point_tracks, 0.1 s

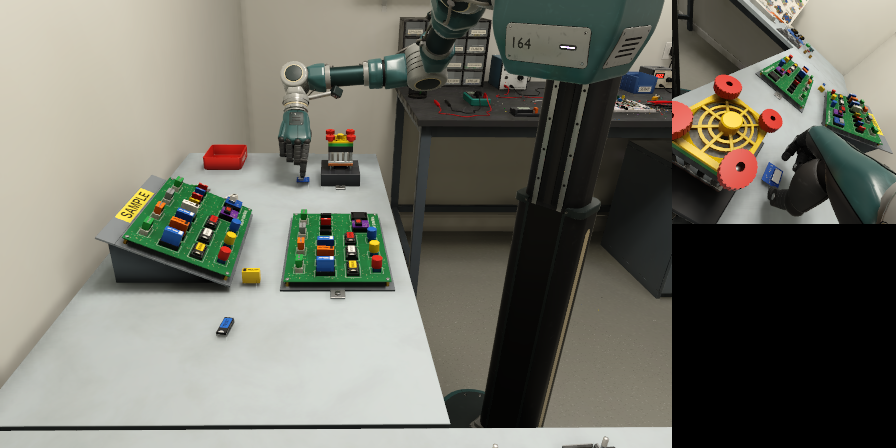R -81 -136 1241, 0 90 43, 5 43 -90, 25, tips 15 18 124, 15 75 125, 7 43 74, -10 41 66, -22 39 59. Base. Camera 456, 1 -90 -44
0: (301.1, 119.5, 1.189)
1: (302.4, 164.7, 1.261)
2: (302.2, 170.9, 1.220)
3: (0.015, 0.018, 0.124)
4: (0.015, 0.075, 0.125)
5: (0.007, 0.043, 0.074)
6: (-0.010, 0.041, 0.066)
7: (-0.022, 0.039, 0.059)
base: (0.000, 0.000, 0.000)

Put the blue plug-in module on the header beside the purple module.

0: (301.0, 121.4, 1.190)
1: (302.3, 166.5, 1.262)
2: (302.0, 172.7, 1.222)
3: (0.015, 0.019, 0.124)
4: (0.015, 0.074, 0.125)
6: (-0.010, 0.041, 0.065)
7: (-0.021, 0.040, 0.059)
